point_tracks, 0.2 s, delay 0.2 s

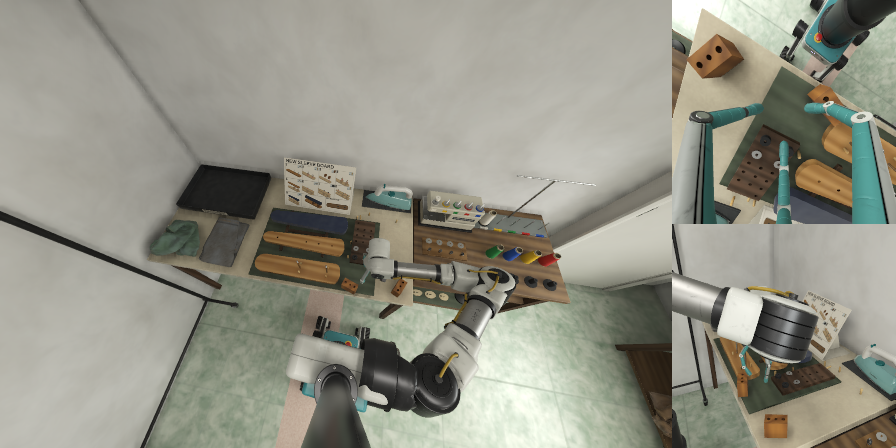R 160 238 1080, 0 49 87, -99 -14 8, 72, tips 0 -42 200, 37 21 199, -37 21 200. Base. Camera 1993, 0 -49 -87
0: (371.6, 264.2, 0.976)
1: (377.7, 274.0, 1.077)
2: (358.6, 270.9, 1.084)
3: (0.000, -0.042, 0.200)
4: (0.037, 0.021, 0.199)
5: (-0.037, 0.021, 0.200)
base: (0.000, 0.000, 0.000)

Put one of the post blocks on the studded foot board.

0: (398.2, 272.0, 0.971)
1: (401.2, 284.1, 1.065)
2: (383.3, 274.5, 1.087)
3: (0.000, -0.042, 0.199)
4: (0.037, 0.022, 0.199)
